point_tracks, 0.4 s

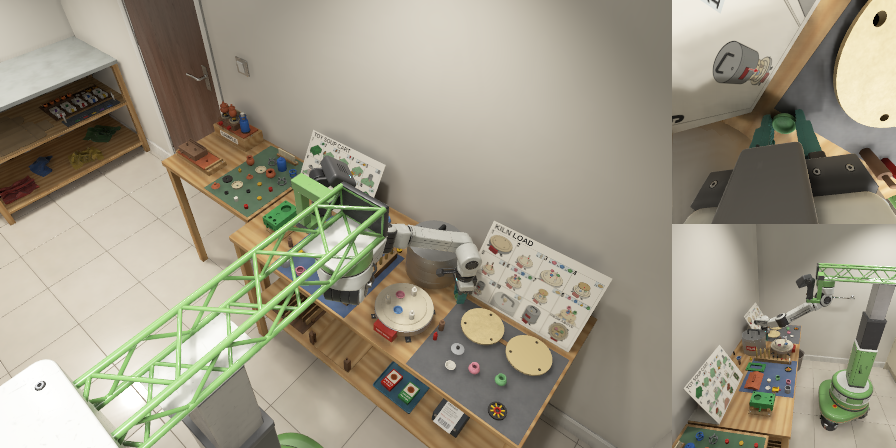R 468 275 1803, 3 71 71, 5 70 -71, 33. Base. Camera 2305, -4 -71 -71
0: (463.3, 275.5, 1.719)
1: (456.6, 289.8, 1.822)
2: (459.9, 301.1, 1.785)
base: (0.000, 0.000, 0.000)

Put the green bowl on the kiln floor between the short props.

0: (461.1, 270.9, 1.658)
1: (454.6, 286.5, 1.760)
2: (457.6, 297.0, 1.726)
